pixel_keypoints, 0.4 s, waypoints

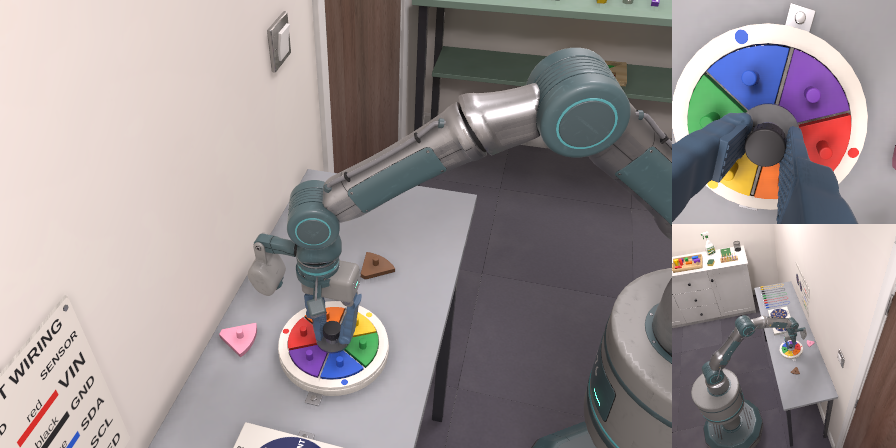R -19 175 1122, 5 76 65, -95 -17 27, 28. Camera 910, -4 -76 -65

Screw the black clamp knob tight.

R489574505495655505489644505
